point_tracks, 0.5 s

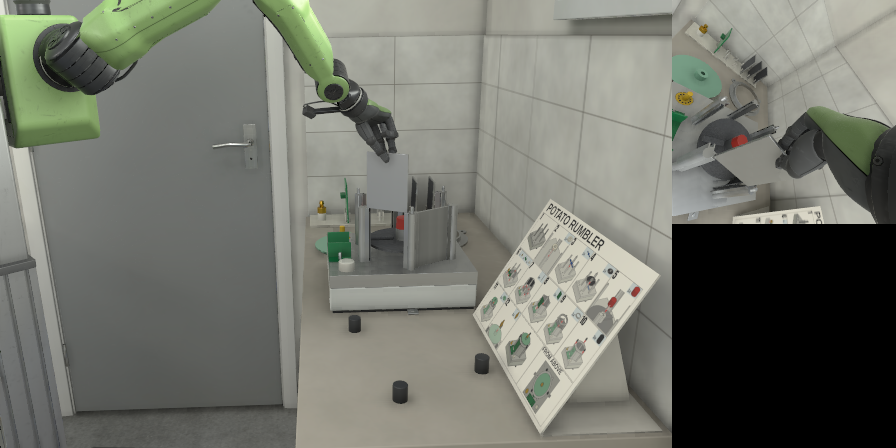R 110 -149 1334, 43 88 19, 44 -39 81, 0, tips 15 41 123, 23 53 125, 6 54 125, -10 43 56. Base. Camera 1360, -2 -95 -30
0: (361.9, 104.7, 1.311)
1: (383.5, 156.4, 1.326)
2: (386.9, 153.7, 1.342)
3: (0.015, 0.041, 0.123)
4: (0.023, 0.053, 0.125)
5: (0.006, 0.054, 0.125)
6: (-0.010, 0.043, 0.056)
base: (0.000, 0.000, 0.000)

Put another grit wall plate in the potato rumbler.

0: (362.2, 107.9, 1.313)
1: (383.8, 159.5, 1.328)
2: (387.2, 156.7, 1.344)
3: (0.021, 0.088, 0.089)
4: (0.017, 0.025, 0.107)
5: (0.004, 0.027, 0.106)
